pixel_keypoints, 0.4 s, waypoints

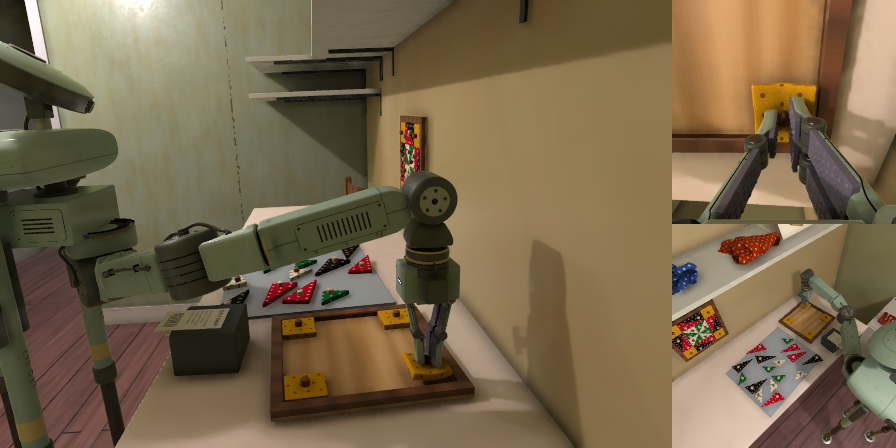R 142 199 698, 4 97 25, 99 -7 12, 10. Base. Camera 426, -4 -97 -25

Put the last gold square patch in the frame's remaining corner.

R590592500583699501598697500 B500500500
